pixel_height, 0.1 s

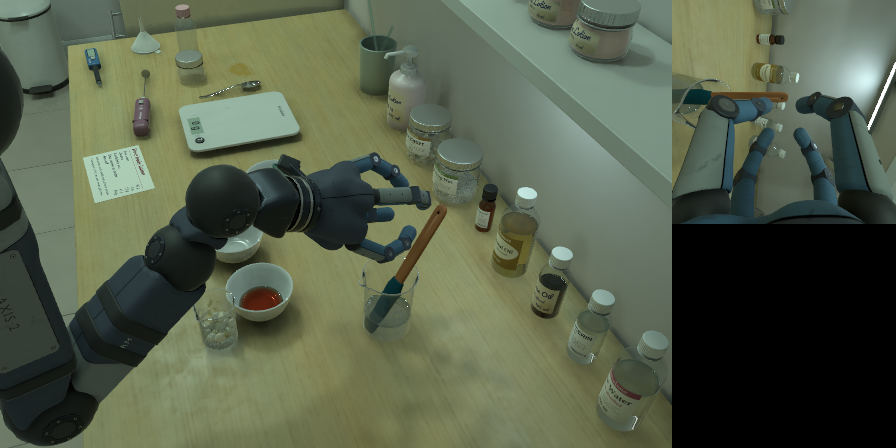R 82 511 606, 76 44 48, 63 -66 -41, 42, tips 0 -29 146, 29 0 147, 0 29 146, -29 0 146. Base. Camera 723, 0 66 75, 100 0 0

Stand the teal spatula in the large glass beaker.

R402195232500500500499t500501500i500500500m500501500r500500500 B500500500
